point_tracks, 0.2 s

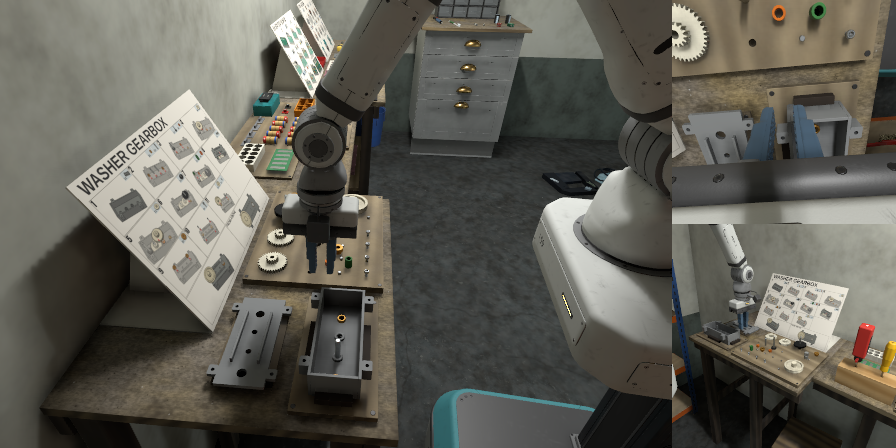R -24 67 682, -1 83 56, 100 6 -7, 17. Base. Camera 517, 1 -82 -57
0: (320.1, 201.4, 0.614)
1: (309.5, 262.9, 0.683)
2: (331.9, 264.3, 0.681)
base: (0.000, 0.000, 0.000)

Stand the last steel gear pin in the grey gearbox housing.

0: (314.3, 185.2, 0.662)
1: (304.5, 243.9, 0.731)
2: (326.2, 245.3, 0.729)
